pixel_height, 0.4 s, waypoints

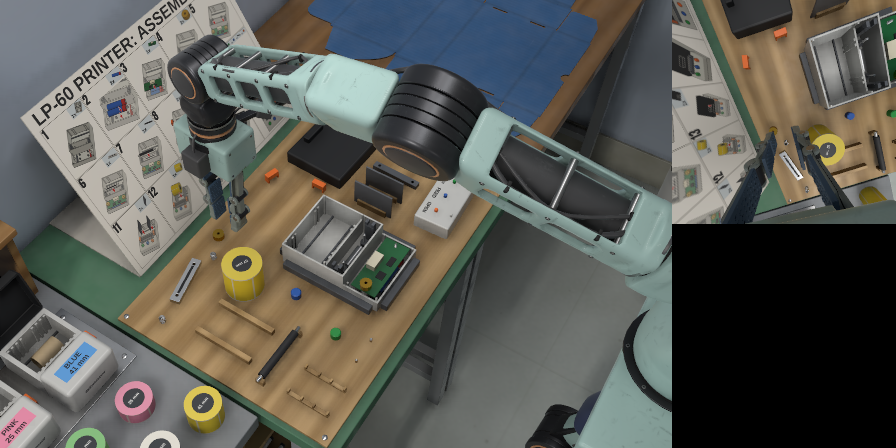R -161 1011 801, 1 100 -1, 80 -1 -60, 29. Base. Camera 1093, 0 79 61, 100 0 0

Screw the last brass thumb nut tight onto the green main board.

R215218050500484501500
